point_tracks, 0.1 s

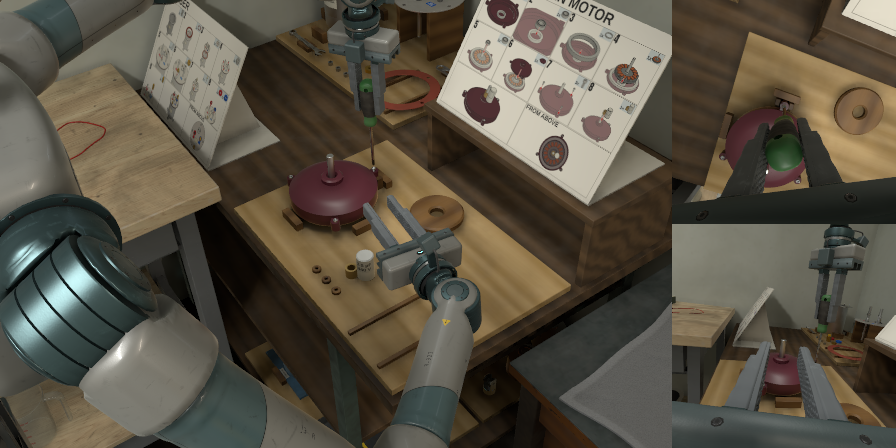R 77 -27 1318, -39 -58 71, 92 -31 25, 34. L 67 -236 1530, 11 73 68, 87 26 -42, 33. Base. Camera 1055, -8 -75 -66
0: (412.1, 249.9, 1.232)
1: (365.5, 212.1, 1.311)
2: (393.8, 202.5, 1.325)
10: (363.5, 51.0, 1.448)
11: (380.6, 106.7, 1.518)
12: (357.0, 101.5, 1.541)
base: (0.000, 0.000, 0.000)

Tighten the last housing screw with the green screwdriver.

0: (412.3, 250.0, 1.232)
1: (365.6, 212.2, 1.311)
2: (394.0, 202.6, 1.324)
10: (365.4, 52.5, 1.448)
11: (373.5, 104.4, 1.532)
12: (363.4, 106.0, 1.531)
